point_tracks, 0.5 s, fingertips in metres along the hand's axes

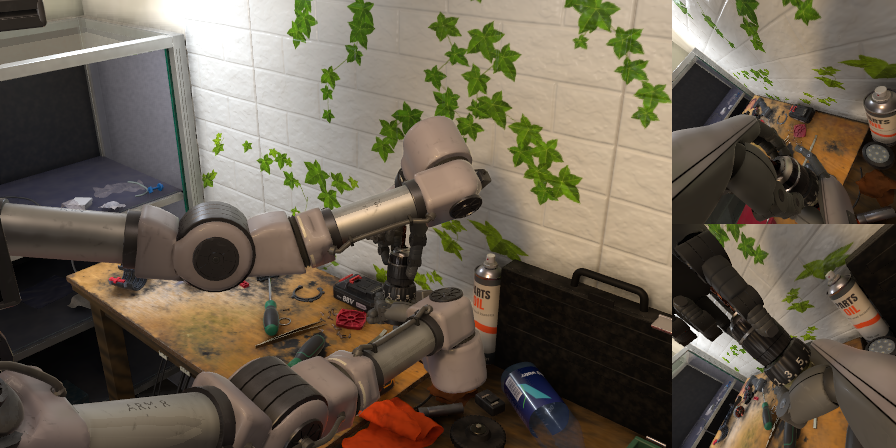R 53 131 1147, -84 -6 55, 54 -23 81, 1, tips 29 60 104, 26 108 122, 5 43 111, -11 54 122, -40 102 103. L 100 58 1102, -4 95 30, 37 29 -88, 49, tips 15 -15 125, 23 -78 125, 5 -79 126, -11 -40 66, -27 -37 59. Base. Camera 1462, -3 -90 -43
0: (437.3, 315.1, 1.081)
1: (365.1, 307.2, 1.139)
2: (371.7, 303.0, 1.155)
3 thumb: (0.029, 0.060, 0.104)
4 index: (0.026, 0.108, 0.122)
5 middle: (0.005, 0.043, 0.111)
6 ring: (-0.011, 0.054, 0.122)
7 little: (-0.040, 0.102, 0.103)
10: (405.8, 184.8, 1.066)
11: (411.0, 268.6, 1.072)
12: (390.9, 253.6, 1.132)
13 thumb: (0.015, -0.015, 0.125)
14 index: (0.023, -0.078, 0.125)
15 middle: (0.005, -0.079, 0.126)
16 ring: (-0.011, -0.040, 0.066)
17 little: (-0.027, -0.037, 0.059)
base: (0.000, 0.000, 0.000)

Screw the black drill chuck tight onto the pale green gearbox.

0: (437.5, 314.0, 1.081)
1: (365.5, 306.5, 1.139)
2: (371.9, 302.5, 1.155)
3 thumb: (0.028, 0.072, 0.093)
5 middle: (0.005, 0.040, 0.109)
7 little: (-0.040, 0.102, 0.104)
10: (405.4, 184.0, 1.066)
11: (405.9, 265.1, 1.082)
12: (396.1, 255.5, 1.122)
13 thumb: (0.015, -0.021, 0.124)
14 index: (0.022, -0.069, 0.125)
15 middle: (0.005, -0.068, 0.126)
16 ring: (-0.012, -0.040, 0.065)
17 little: (-0.027, -0.038, 0.059)
